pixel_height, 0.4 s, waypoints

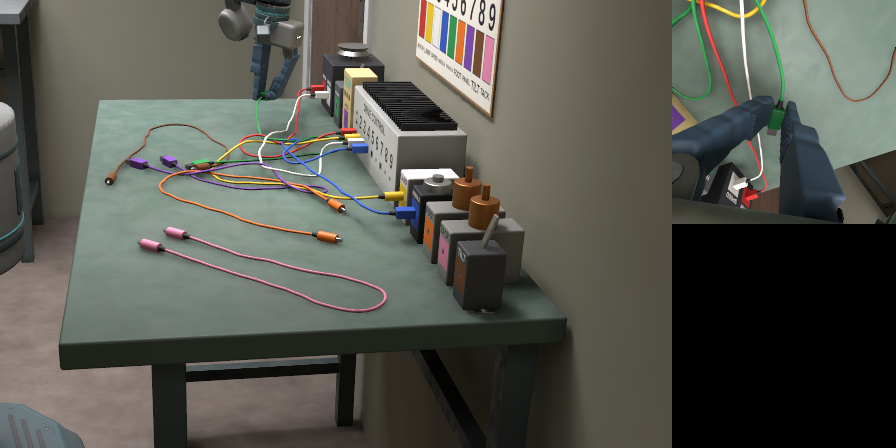R -124 439 1802, -12 99 5, -91 -13 40, 15. Base. Camera 520, 1 36 93, 100 -4 0

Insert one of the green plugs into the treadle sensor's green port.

R284086085501567500485 B500500500
